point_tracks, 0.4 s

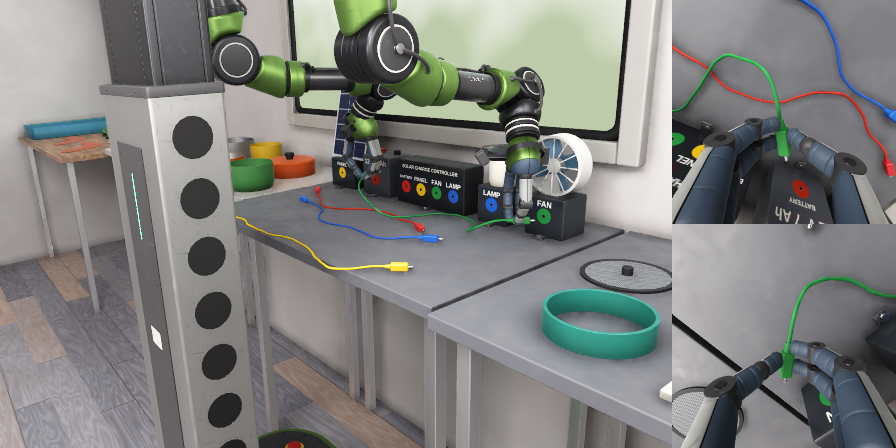R 345 -14 1079, 2 95 32, 4 -32 95, 5, tips 0 -8 143, 12 14 146, -12 14 147. L 67 -125 1409, 8 96 26, -82 -8 56, 5, tips 0 10 143, 12 -12 146, -12 -11 147. Base. Camera 371, -5 -96 -28
0: (521.8, 153.3, 1.041)
1: (518.5, 217.8, 1.067)
2: (515.0, 213.6, 1.091)
3: (0.000, -0.008, 0.143)
4: (0.012, 0.014, 0.146)
5: (-0.012, 0.014, 0.147)
10: (358.8, 123.7, 1.378)
11: (357.9, 172.4, 1.416)
12: (366.5, 172.7, 1.402)
13: (0.000, 0.010, 0.143)
14: (0.012, -0.012, 0.146)
15: (-0.012, -0.011, 0.147)
base: (0.000, 0.000, 0.000)

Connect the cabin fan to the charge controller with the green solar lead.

0: (528.1, 151.5, 1.045)
1: (524.7, 215.0, 1.076)
2: (518.4, 211.8, 1.094)
3: (0.000, 0.019, 0.127)
4: (0.012, -0.010, 0.135)
5: (-0.012, -0.010, 0.135)
10: (381.8, 125.7, 1.320)
11: (382.3, 176.6, 1.355)
12: (388.2, 177.1, 1.340)
13: (0.000, -0.017, 0.127)
14: (0.012, 0.010, 0.134)
15: (-0.012, 0.015, 0.133)
